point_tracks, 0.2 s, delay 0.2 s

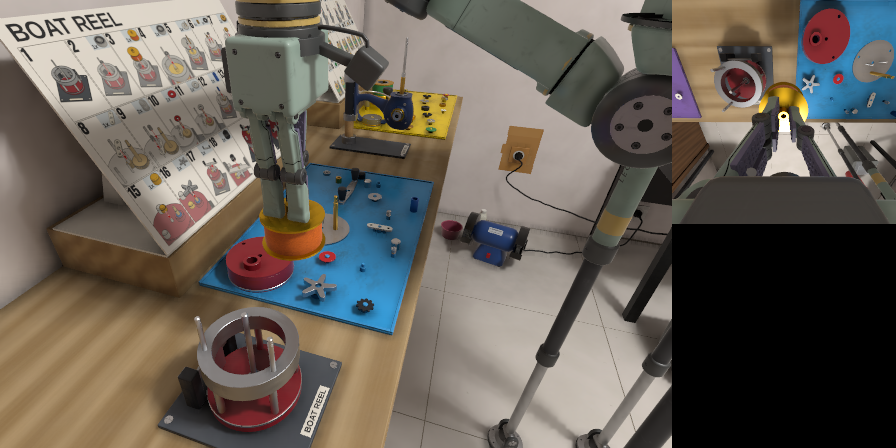R -44 -27 390, -1 84 55, 31 -52 79, 12. Camera 387, 1 -84 -55
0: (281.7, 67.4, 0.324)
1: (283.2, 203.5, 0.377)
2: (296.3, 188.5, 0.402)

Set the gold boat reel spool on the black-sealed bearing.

0: (218.6, 101.8, 0.263)
1: (233.5, 254.3, 0.320)
2: (245.8, 240.7, 0.336)
